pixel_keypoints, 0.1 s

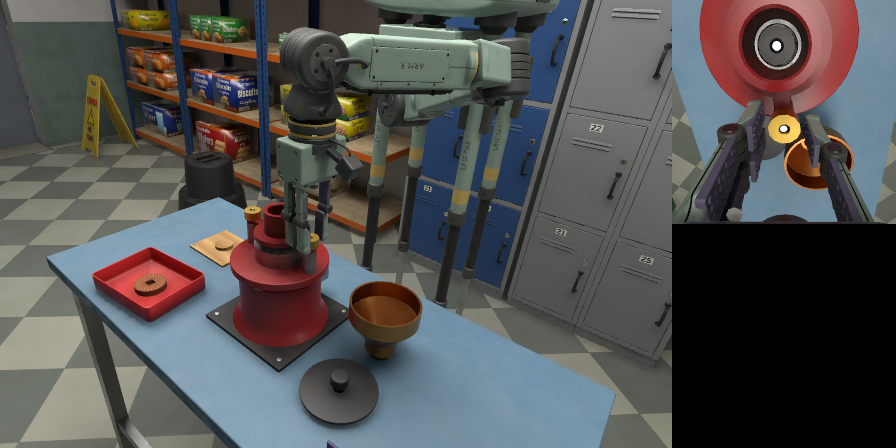R -39 13 637, -5 88 47, 70 -30 64, 34. Camera 512, 5 -88 -47

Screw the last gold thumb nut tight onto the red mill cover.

R475399499470517514476508486
